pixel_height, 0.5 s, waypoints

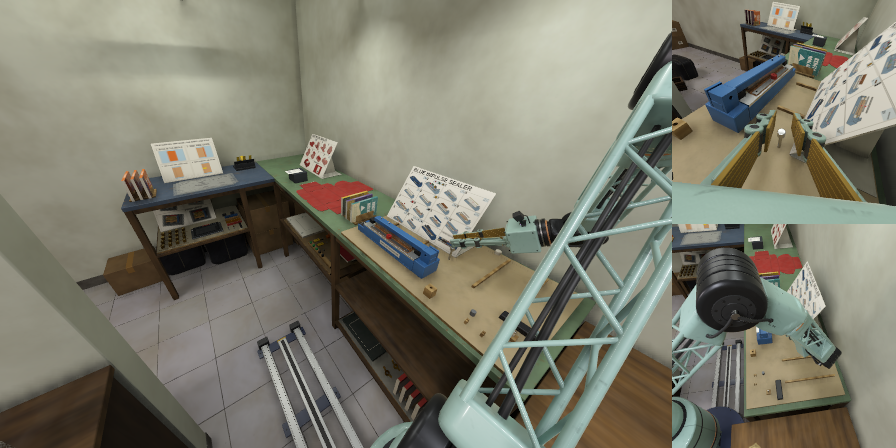R 490 529 728, -69 50 53, 61 0 79, 33. Base. Camera 648, 0 53 85, 100 0 0

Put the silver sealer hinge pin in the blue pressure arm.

R456245092500500501500 B500500500
